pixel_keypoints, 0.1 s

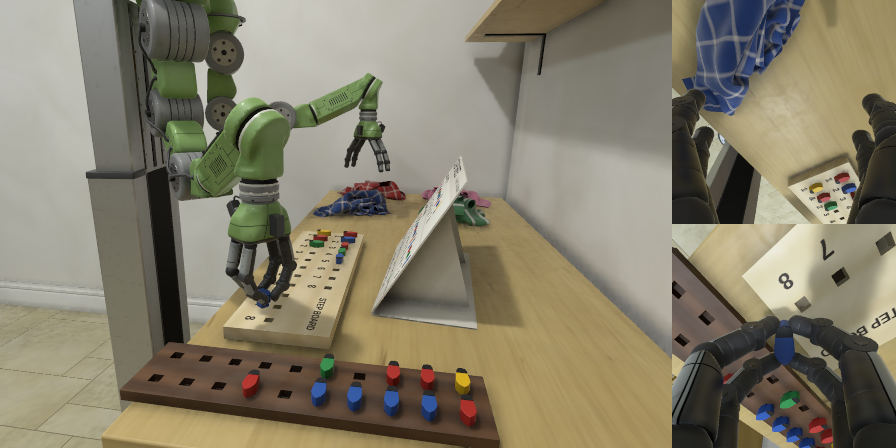R -119 108 676, -2 97 26, 72 -17 67, 6, tips 19 -10 146, 18 11 146, -18 10 146, -18 -10 146. L 105 -199 1431, -1 96 27, 73 19 -65, 126, tips 18 74 147, 18 -74 147, -18 -74 147, -18 74 147. Base. Camera 379, 1 -96 -27

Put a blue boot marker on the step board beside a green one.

R451480575448583574454577572t500511495i500484493m500486493r500514494 L531358500 B500500500
